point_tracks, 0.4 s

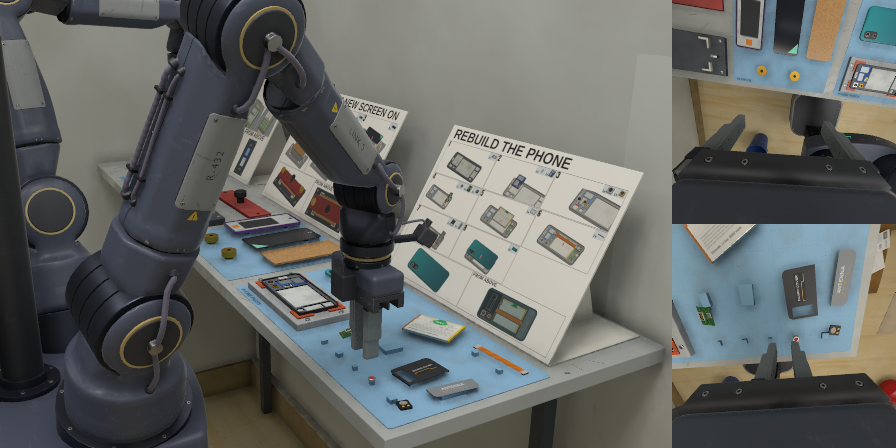R 39 163 1003, -1 95 32, 48 28 -83, 20. L -268 -162 1380, 0 95 31, 53 26 -80, 110. Base. Camera 515, 0 -95 -31
0: (365.6, 260.6, 0.965)
1: (356.3, 337.5, 1.020)
2: (371.6, 349.8, 0.987)
10: (187.0, 70.0, 1.343)
11: (204.4, 141.8, 1.327)
12: (177.9, 130.0, 1.432)
base: (0.000, 0.000, 0.000)

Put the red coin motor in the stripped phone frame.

0: (372.4, 274.2, 0.954)
1: (362.9, 351.6, 1.008)
2: (378.7, 364.3, 0.974)
10: (187.1, 70.2, 1.343)
11: (204.6, 141.9, 1.328)
12: (178.1, 130.1, 1.432)
